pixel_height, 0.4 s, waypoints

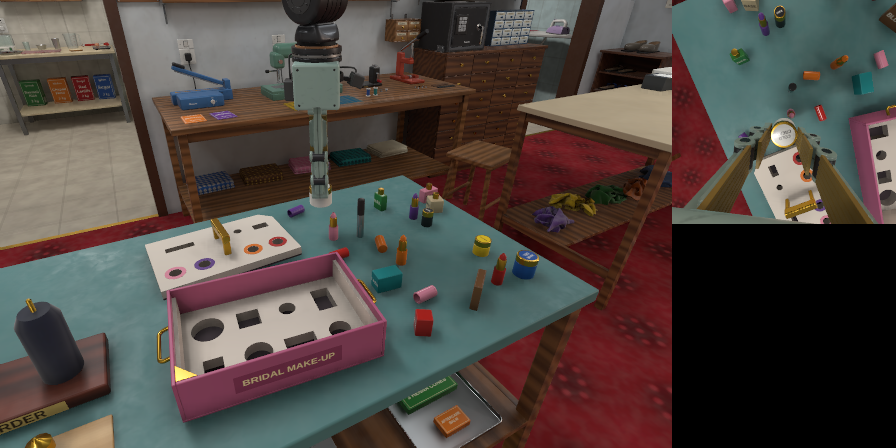R -34 342 766, 0 100 1, 1 1 -100, 46. Camera 478, 0 50 86, 100 0 0

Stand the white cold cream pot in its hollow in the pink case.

R277204148499482500492
